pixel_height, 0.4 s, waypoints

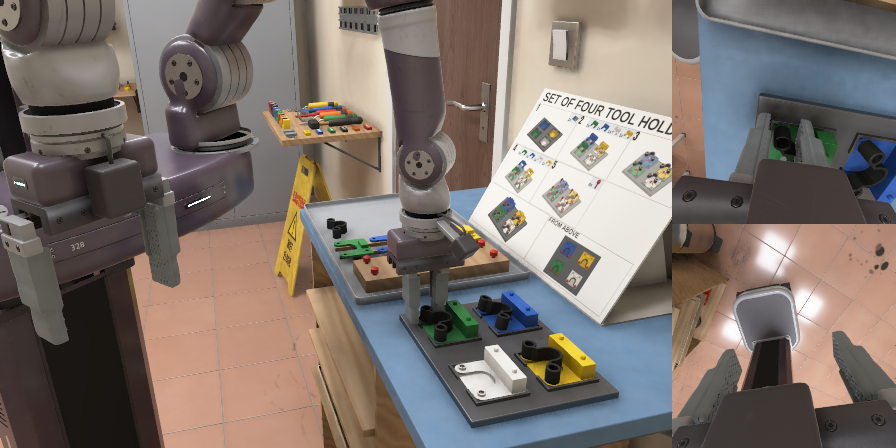R -190 215 408, 0 100 0, -59 0 -81, 94. L 109 417 712, 1 100 0, 97 -1 23, 28. Base. Camera 444, -2 37 93, 100 4 0

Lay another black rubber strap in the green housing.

R111294229500500500500 L424304035500500500501 B500500500
